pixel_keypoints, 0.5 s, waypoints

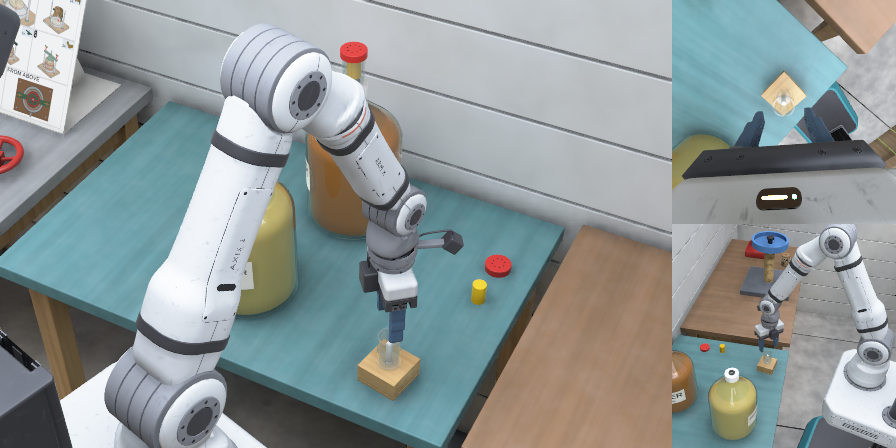R 81 141 1671, 1 75 66, 22 65 -73, 58. Camera 1353, -1 -75 -67

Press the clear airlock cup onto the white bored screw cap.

R555576514
